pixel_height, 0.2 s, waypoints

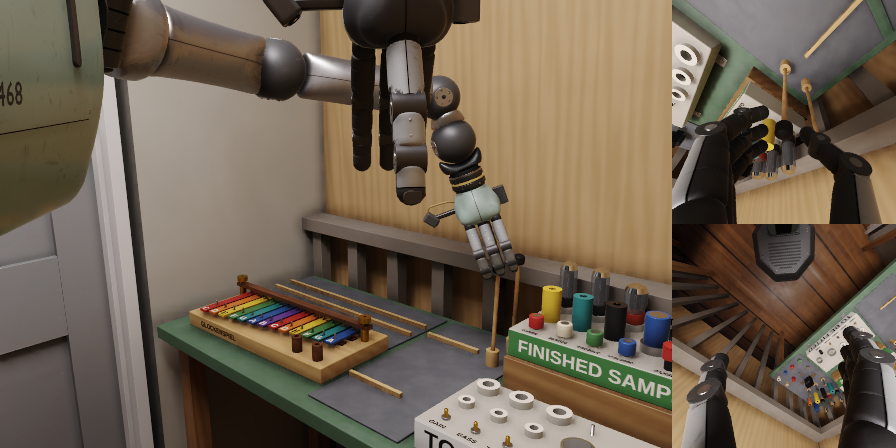R 45 65 457, 0 100 0, -1 0 100, 126, tips 0 -75 145, 23 74 147, 0 74 147, -23 74 147. L 282 331 1046, 35 94 -6, 16 0 99, 36, tips 0 27 145, 23 -26 147, 0 -26 146, -23 -26 147. Base. Camera 531, -1 24 97, 100 3 0

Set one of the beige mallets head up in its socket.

R396162466500500500500 L496262198501501501501t500500500i500501500m500500500r500501500 B500501500
